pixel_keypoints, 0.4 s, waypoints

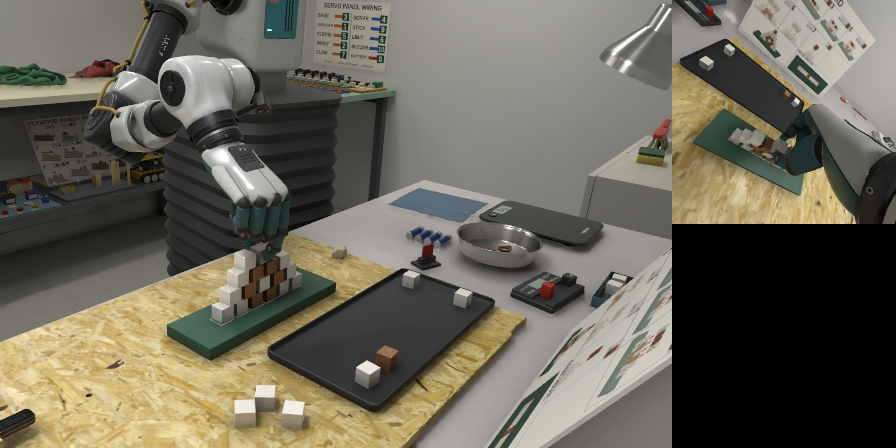R -99 32 736, -6 93 35, 80 26 -55, 7, tips 15 31 124, 16 61 126, 7 45 63, -10 43 56, -22 42 51. Base. Camera 399, 6 -94 -35

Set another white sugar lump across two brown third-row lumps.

R425398499414526501433538496t500495500i500504500m500500500r500500500l500500500 B500500500
